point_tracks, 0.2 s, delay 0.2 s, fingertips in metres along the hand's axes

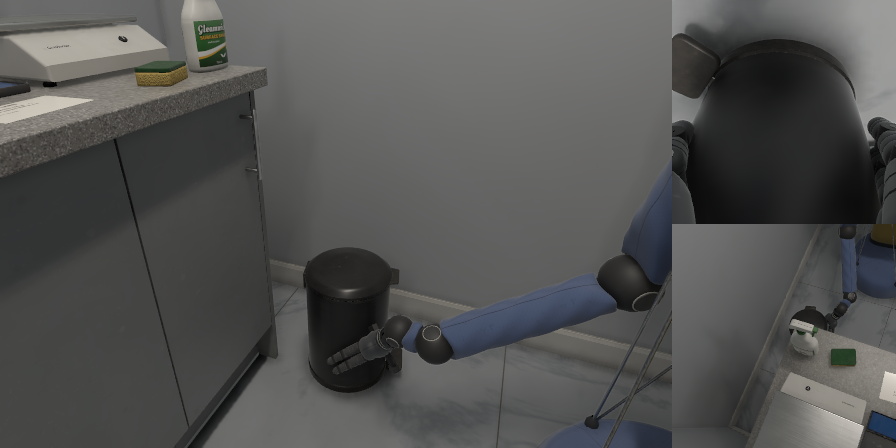R 78 379 1260, -29 45 84, -87 24 -43, 152, tips 0 -97 174, 15 91 178, -15 96 176. Camera 1060, 0 -88 -48
0: (376.6, 343.2, 1.159)
1: (385.5, 341.3, 1.297)
2: (336.1, 363.1, 1.223)
3 thumb: (0.000, -0.097, 0.174)
4 index: (0.015, 0.091, 0.178)
5 middle: (-0.015, 0.096, 0.176)

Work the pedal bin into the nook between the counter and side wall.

0: (361.6, 325.9, 1.217)
1: (368.9, 324.9, 1.358)
2: (322.8, 346.4, 1.277)
3 thumb: (0.000, -0.080, 0.181)
4 index: (0.015, 0.090, 0.178)
5 middle: (-0.015, 0.083, 0.181)
